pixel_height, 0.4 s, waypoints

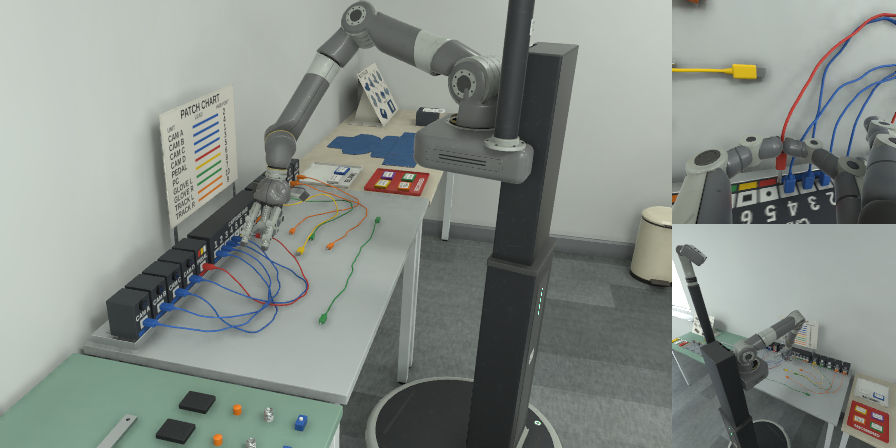R -187 760 1655, -13 97 -20, -26 -23 -94, 0, tips 0 -14 158, 30 109 169, 0 8 160, -30 109 169. Base. Camera 820, 0 40 92, 100 -1 0

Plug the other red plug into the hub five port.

R264237049500500501500t500504498i500493504m500496498r500490506 B500500500
